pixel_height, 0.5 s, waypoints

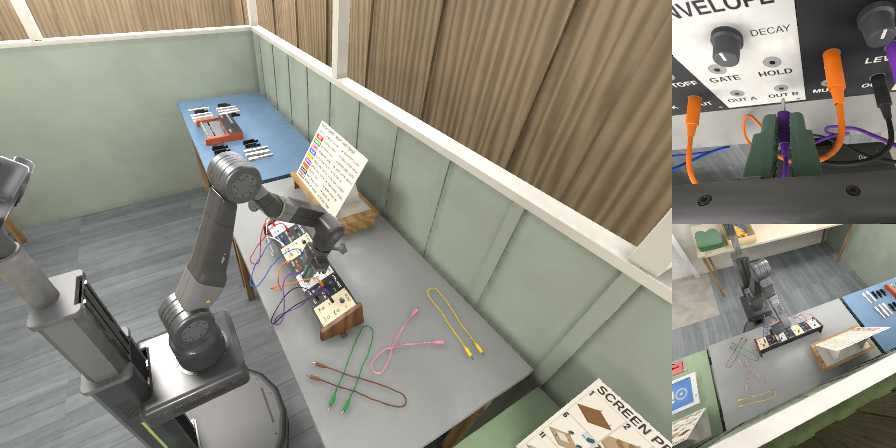R -83 909 768, -36 92 -12, 40 4 -92, 9. Base. Camera 1012, 2 65 76, 100 -2 0

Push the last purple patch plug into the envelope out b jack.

R307277093501500500491 B500500500
